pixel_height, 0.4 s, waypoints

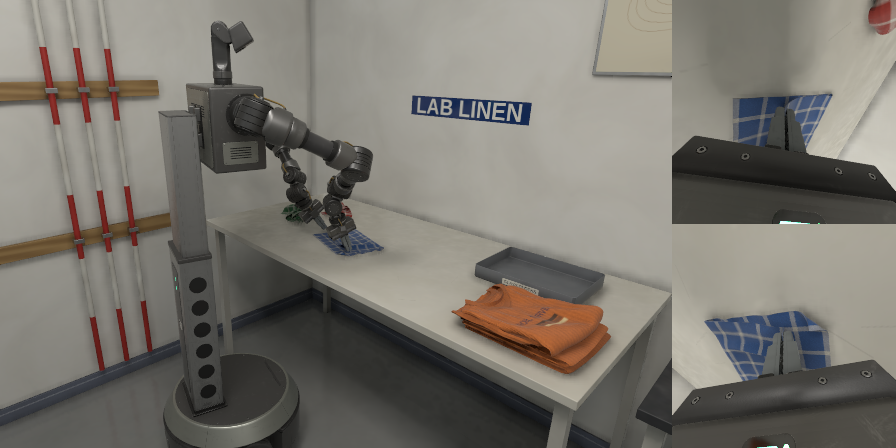R 56 710 1783, 32 93 17, -84 36 -40, 2. L -52 697 2012, 56 81 20, 73 -59 34, 2. Base. Camera 736, 0 32 95, 100 -1 0

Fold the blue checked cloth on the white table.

R346248020487501521498 L320227034500500500498 B500500500
